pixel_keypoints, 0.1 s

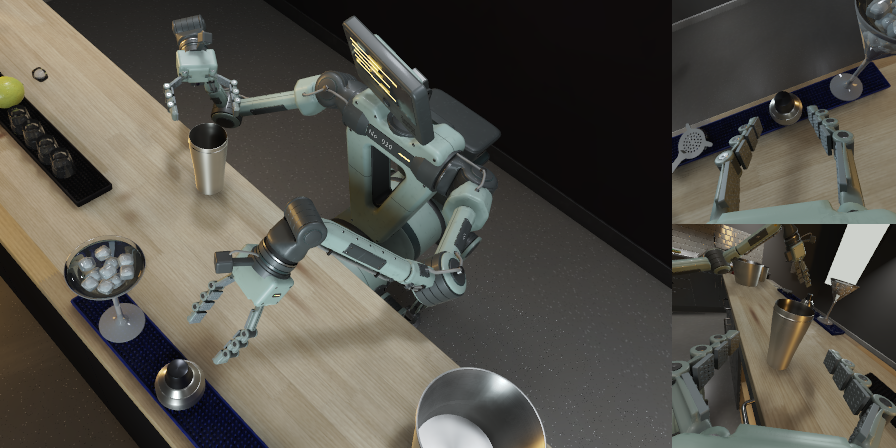R -276 -231 1252, 24 89 -38, -94 13 -31, 116. L -196 173 921, -62 72 32, -59 -70 42, 70. Camera 998, 14 -61 -78

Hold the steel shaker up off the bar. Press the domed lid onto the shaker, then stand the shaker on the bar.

R355282505397341502333353503 L397596494344649495374709498
